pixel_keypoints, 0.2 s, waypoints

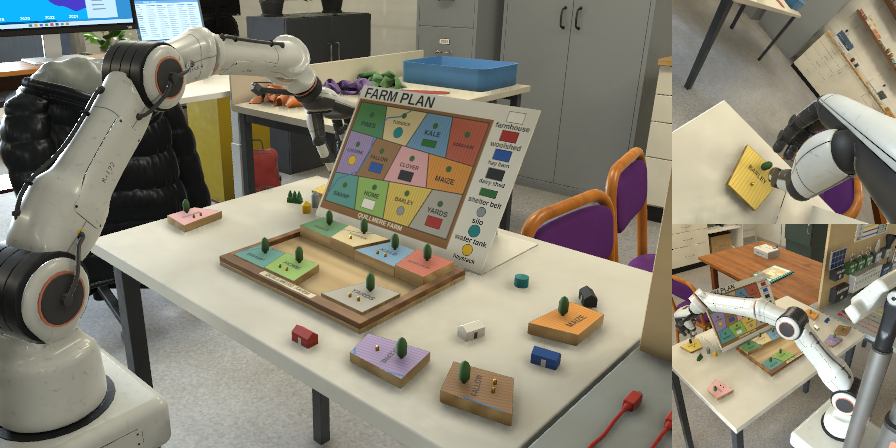R 6 -145 1529, 18 93 31, 60 -36 72, 24, tips 22 44 176, 33 89 178, 9 89 178, -14 58 94, -30 56 84. Base. Camera 1284, -1 -93 -35

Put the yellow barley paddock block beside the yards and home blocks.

R492334500497412501508404501t500500500r500500499l500500500 B500500500
